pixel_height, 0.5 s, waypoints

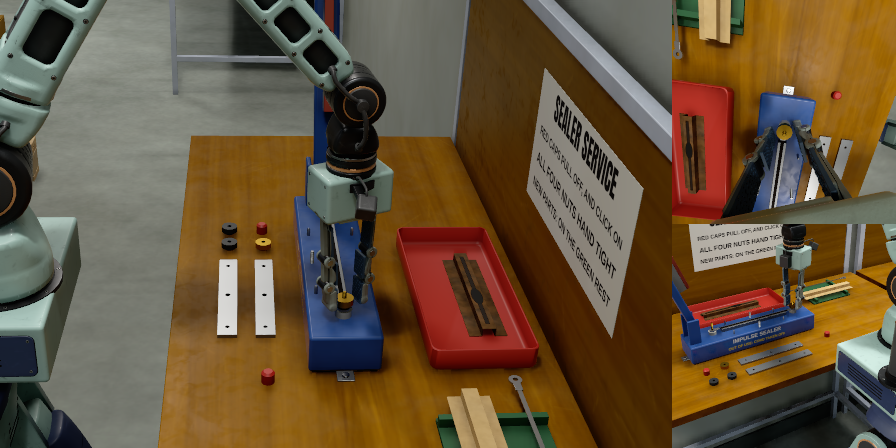R 42 705 1132, 1 100 0, -88 1 -47, 33. Base. Camera 806, 2 47 88, 100 -4 0

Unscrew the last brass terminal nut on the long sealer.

R344289100501634500500
